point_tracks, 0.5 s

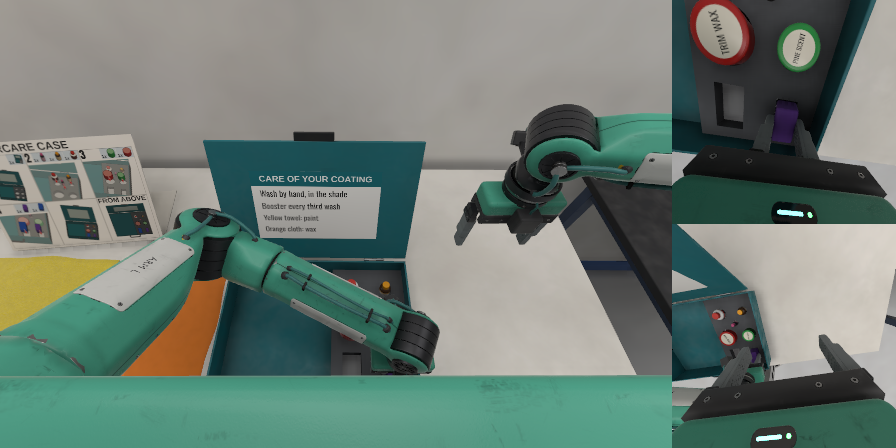R 271 23 552, 1 57 82, 100 -1 0, 100. L 121 305 668, 0 58 82, 100 1 -1, 29. Base. Head 0 54. Camera 788, 0 -58 -82
0: (523.3, 190.9, 0.454)
1: (456.1, 236.4, 0.553)
2: (524.7, 235.5, 0.552)
10: (402.0, 353.7, 0.570)
11: (403.9, 367.5, 0.668)
12: (380.8, 367.1, 0.669)
base: (0.000, 0.000, 0.000)
head: (-0.002, 0.951)

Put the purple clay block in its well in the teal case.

0: (523.2, 190.9, 0.454)
1: (456.0, 236.4, 0.553)
2: (524.6, 235.4, 0.552)
10: (400.7, 355.4, 0.580)
11: (401.0, 368.7, 0.678)
12: (381.9, 368.4, 0.679)
